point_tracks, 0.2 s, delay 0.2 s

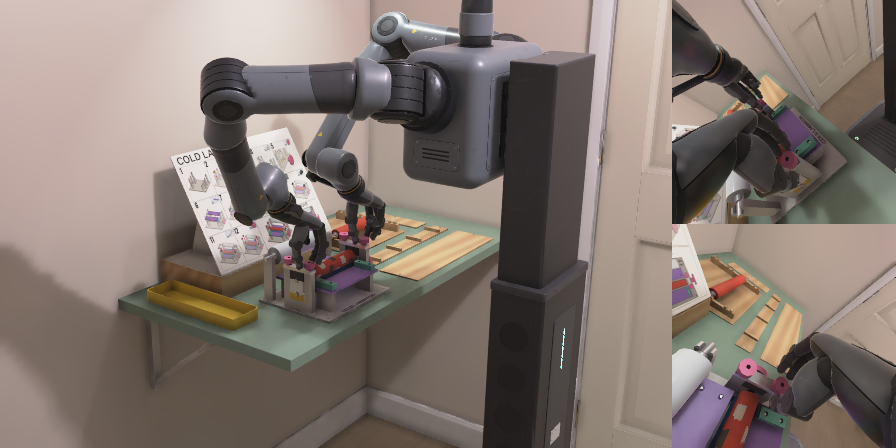R 65 27 2100, 0 95 32, 69 -23 68, 33, tips 17 22 123, 26 71 125, 6 71 124, -13 41 64. L -61 80 1940, 0 95 31, -69 23 -69, 33, tips 17 -21 123, 26 -71 125, 6 -70 124, -13 -41 63. Base. Camera 799, 0 -95 -31
0: (362.7, 186.0, 2.062)
1: (354.6, 236.9, 2.082)
2: (369.4, 231.7, 2.118)
3: (0.017, 0.022, 0.123)
4: (0.026, 0.071, 0.125)
5: (0.006, 0.071, 0.124)
6: (-0.013, 0.041, 0.064)
10: (306.8, 207.1, 1.903)
11: (298.7, 262.1, 1.921)
12: (315.6, 256.0, 1.958)
13: (0.017, -0.021, 0.123)
14: (0.026, -0.071, 0.125)
15: (0.006, -0.070, 0.124)
16: (-0.013, -0.041, 0.063)
base: (0.000, 0.000, 0.000)

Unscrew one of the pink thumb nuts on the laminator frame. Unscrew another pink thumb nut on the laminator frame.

0: (364.2, 185.9, 2.064)
1: (353.0, 233.9, 2.104)
2: (374.6, 234.4, 2.100)
4: (0.025, 0.071, 0.124)
5: (0.006, 0.071, 0.125)
6: (-0.013, 0.040, 0.067)
10: (307.7, 206.7, 1.903)
11: (296.6, 258.5, 1.942)
12: (320.2, 259.0, 1.938)
13: (0.016, -0.022, 0.123)
16: (-0.013, -0.040, 0.066)
